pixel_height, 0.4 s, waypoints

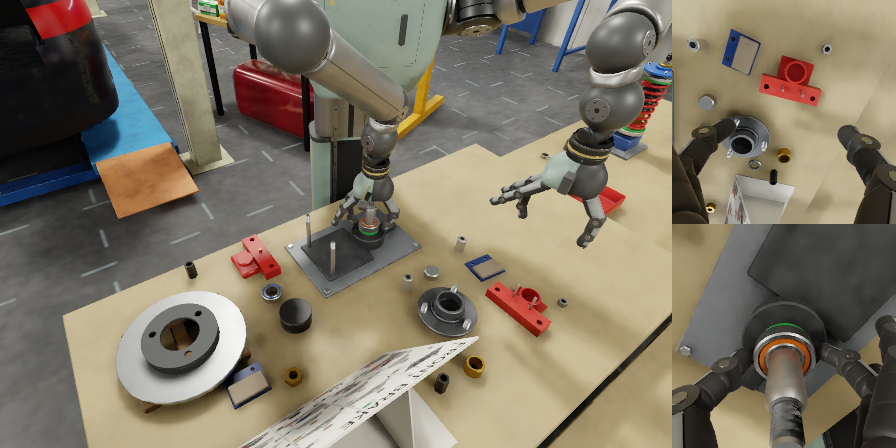R 91 643 719, -1 100 0, -96 -1 28, 55, tips 0 -37 144, 23 82 143, 0 36 146, -23 82 143. L 400 478 535, 2 100 1, 72 -1 -69, 91, tips 0 58 146, 23 -102 129, 0 -50 147, -23 -102 129. Base. Camera 707, 1 67 74, 100 -1 0

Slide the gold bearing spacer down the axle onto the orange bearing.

R369216079500500500508t500496500i500518488m500504500r500518488 L522275163499478500471t500488500i500500500m500519500r500500500 B500500500
